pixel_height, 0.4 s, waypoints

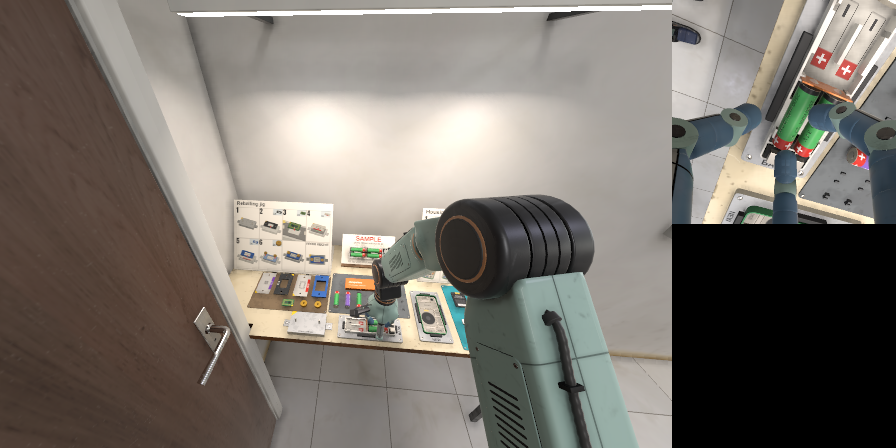R 135 683 393, 0 100 0, 20 0 98, 39, tips 0 -27 147, 23 15 148, -23 15 148. Base. Camera 737, 0 58 81, 100 0 0

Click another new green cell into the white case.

R372314062500552500499t500500500i500498499m500499500
